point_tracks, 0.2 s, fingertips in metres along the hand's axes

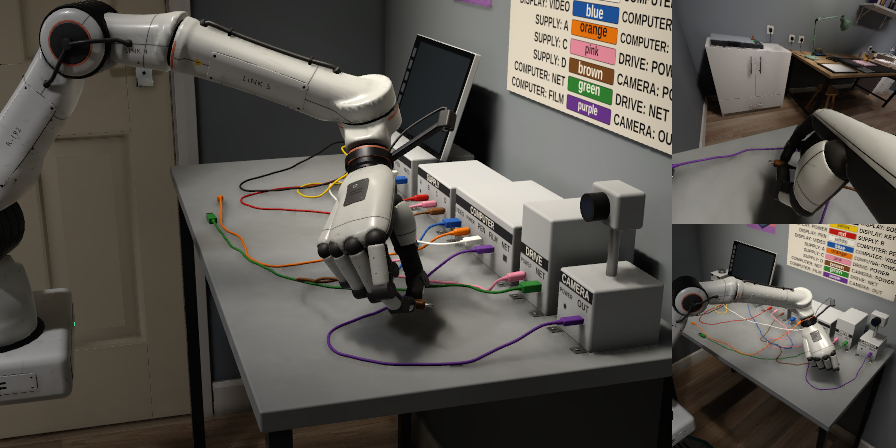R 97 109 1217, 39 92 11, -45 30 -84, 0, tips 24 53 155, 27 80 157, 9 64 88, -14 62 79, -31 60 71. Base. Camera 1327, -1 -95 -31
0: (375.3, 222.7, 1.203)
1: (413.9, 305.5, 1.225)
2: (407.8, 311.3, 1.208)
3 thumb: (0.024, 0.053, 0.155)
4 index: (0.027, 0.080, 0.157)
5 middle: (0.009, 0.064, 0.088)
6 ring: (-0.014, 0.062, 0.079)
7 little: (-0.031, 0.060, 0.071)
base: (0.000, 0.000, 0.000)

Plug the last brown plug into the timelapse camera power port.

0: (378.8, 223.8, 1.200)
1: (417.5, 306.4, 1.224)
2: (411.8, 312.3, 1.206)
3 thumb: (0.026, 0.062, 0.150)
4 index: (0.028, 0.070, 0.152)
7 little: (-0.032, 0.060, 0.071)
